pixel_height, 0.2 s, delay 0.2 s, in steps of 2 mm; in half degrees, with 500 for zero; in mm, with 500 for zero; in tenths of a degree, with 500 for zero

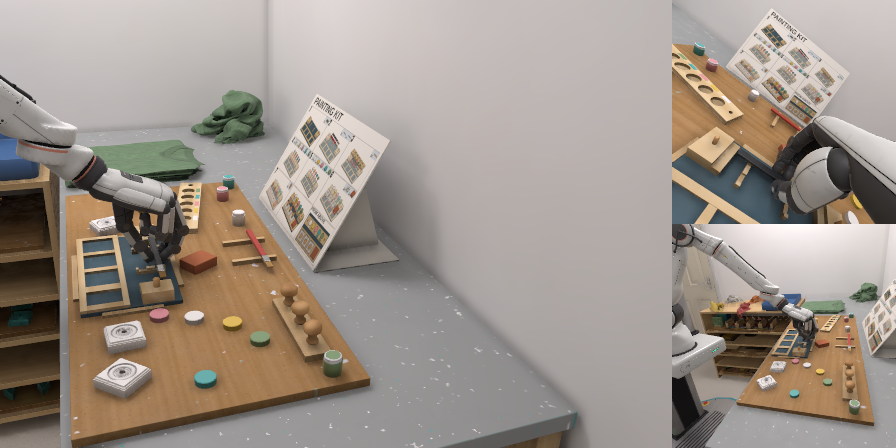R -326 565 1139, 11 99 5, 92 -12 37, 8, tips 22 52 176, 33 81 177, 9 81 177, -14 60 79, -31 60 72. Base. Camera 1416, 2 40 92, 100 -4 0

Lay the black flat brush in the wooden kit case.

R155253423500500500492t501508498i500496499m500496498r500500500l501500500
